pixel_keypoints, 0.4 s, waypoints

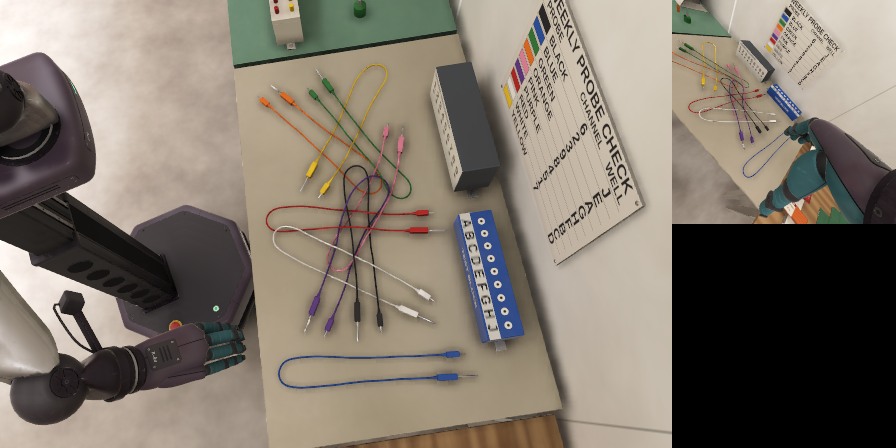R -211 192 769, 5 33 94, 91 -41 9, 96, tips 15 -12 123, 21 106 124, 4 106 125, -13 107 122, -28 104 102. Base. Camera 1168, -5 -33 -94

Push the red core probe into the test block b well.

R335673501 B601455403
